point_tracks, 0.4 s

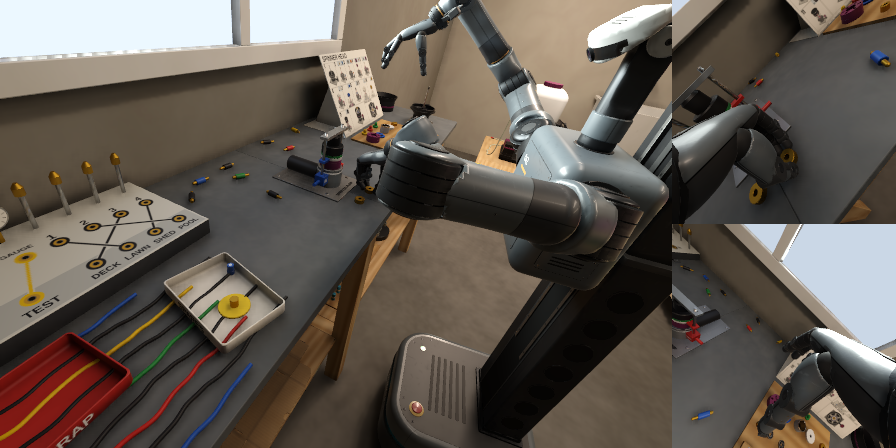R 205 -470 981, -13 81 57, -94 -28 18, 96, tips 17 -13 122, 29 106 123, 6 107 125, -18 107 121. L 95 -107 923, -15 79 59, 71 50 -49, 20, tips 17 -25 124, 25 -62 125, 6 -61 125, -14 -43 56. Base. Camera 442, 13 -81 -57
0: (413.9, 19.9, 0.913)
1: (422.3, 70.3, 0.970)
2: (384.4, 62.9, 0.991)
3: (0.017, -0.013, 0.122)
4: (0.029, 0.106, 0.123)
5: (0.006, 0.107, 0.125)
6: (-0.018, 0.107, 0.121)
10: (378.4, 145.4, 0.852)
11: (374.2, 188.3, 0.913)
12: (363.4, 182.0, 0.933)
13: (0.017, -0.025, 0.124)
14: (0.025, -0.062, 0.125)
15: (0.006, -0.061, 0.125)
16: (-0.014, -0.043, 0.056)
base: (0.000, 0.000, 0.000)

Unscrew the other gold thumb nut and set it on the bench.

10: (378.8, 143.3, 0.849)
11: (376.6, 187.6, 0.906)
12: (361.8, 179.1, 0.933)
13: (0.018, -0.017, 0.124)
14: (0.026, -0.072, 0.125)
15: (0.006, -0.072, 0.125)
16: (-0.014, -0.042, 0.060)
